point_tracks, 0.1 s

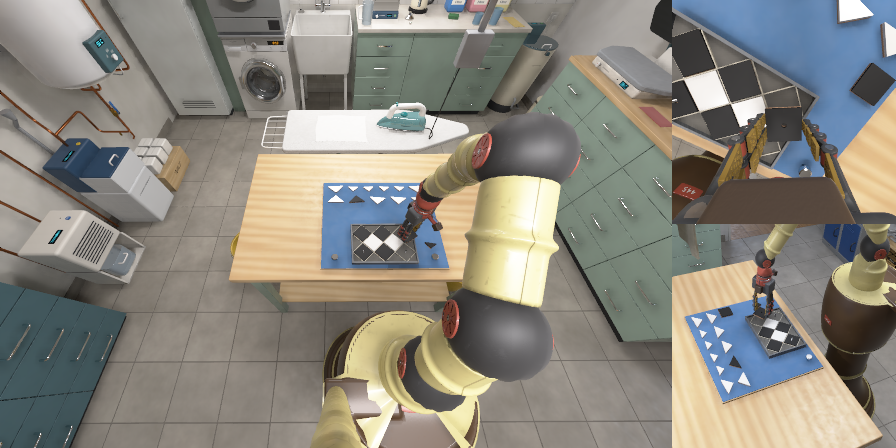R 300 34 963, 0 51 86, 84 -47 27, 57. Base. Camera 1806, 0 -51 -86
0: (417.0, 215.6, 0.860)
1: (401.0, 235.7, 0.953)
2: (415.3, 226.8, 0.974)
base: (0.000, 0.000, 0.000)

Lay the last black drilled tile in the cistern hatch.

0: (416.5, 226.6, 0.839)
1: (401.7, 247.0, 0.930)
2: (413.4, 236.3, 0.954)
